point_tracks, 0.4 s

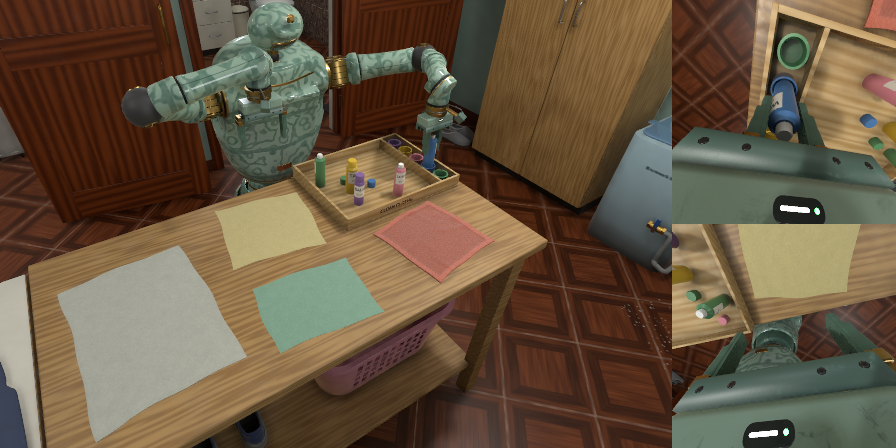R -203 -240 1195, -1 77 64, -85 34 -41, 110. L 307 -247 1374, 0 77 64, -84 34 -41, 34. Base. Camera 795, 0 -77 -64
0: (258.4, 97.2, 1.118)
1: (283.7, 132.1, 1.222)
2: (241.5, 144.0, 1.168)
10: (435.1, 112.0, 1.298)
11: (423.3, 149.0, 1.363)
12: (435.8, 144.5, 1.385)
base: (0.000, 0.000, 0.000)

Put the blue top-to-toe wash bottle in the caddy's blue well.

0: (258.3, 97.1, 1.118)
1: (283.7, 132.0, 1.222)
2: (241.5, 143.9, 1.168)
10: (434.1, 117.1, 1.308)
11: (422.9, 153.4, 1.374)
12: (434.5, 149.2, 1.394)
